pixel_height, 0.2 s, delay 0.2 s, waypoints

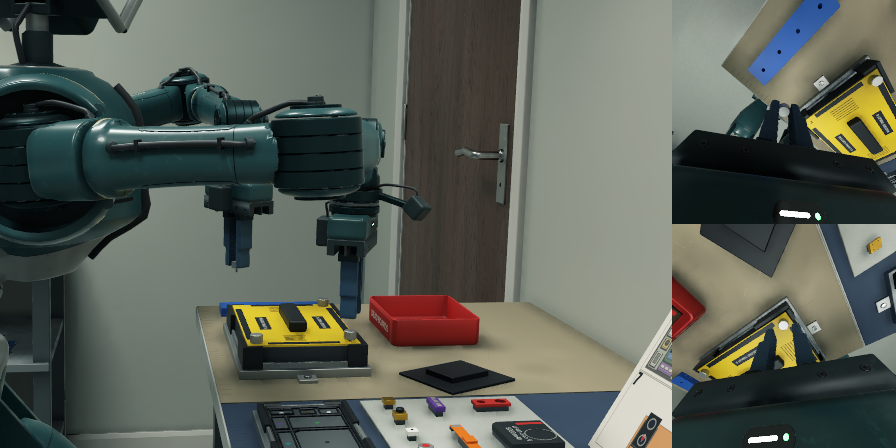R 27 284 1252, 0 100 -1, -18 -1 -98, 23. L -141 272 1502, 0 100 1, 69 1 -72, 15. Base. Camera 371, 0 14 99, 100 -3 0

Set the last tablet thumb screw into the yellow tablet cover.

R350305087 L241270093500524500494 B500500500
